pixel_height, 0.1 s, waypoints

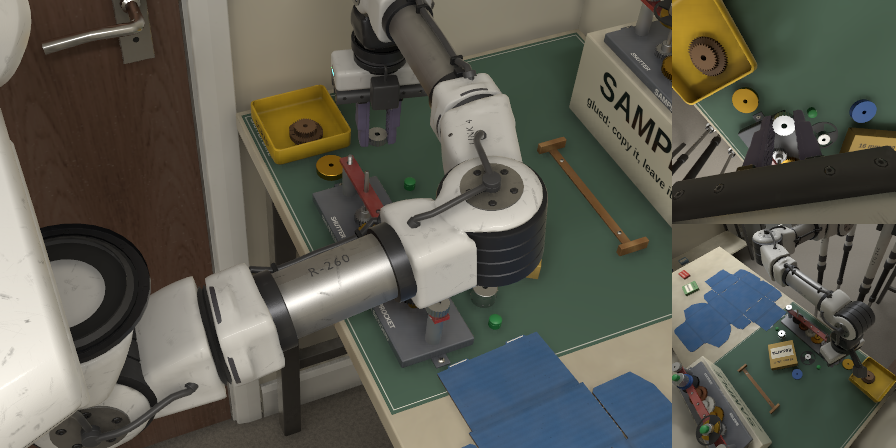R 61 834 925, 1 100 0, 99 -1 14, 24. Base. Camera 908, 1 74 68, 100 -1 0

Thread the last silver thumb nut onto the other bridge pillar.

R362128103499485500491 B500500500
